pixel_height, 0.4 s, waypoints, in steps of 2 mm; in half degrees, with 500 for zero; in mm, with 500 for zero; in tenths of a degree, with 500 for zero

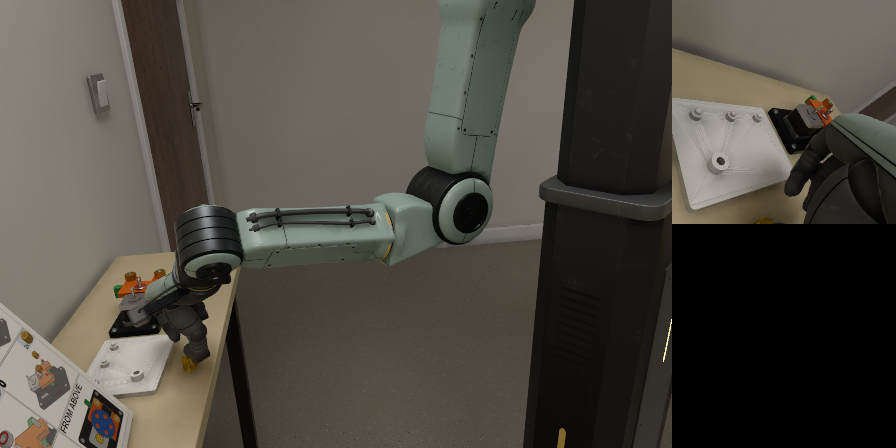R -256 443 656, 1 99 15, -67 -10 74, 16, tips 23 32 129, 23 81 131, 8 53 89, -13 49 79. Base. Camera 1313, -2 36 93, 100 6 0

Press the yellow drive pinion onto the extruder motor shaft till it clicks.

R187352433502498494501t500500500i500500500m500500500r500500500 B500500500
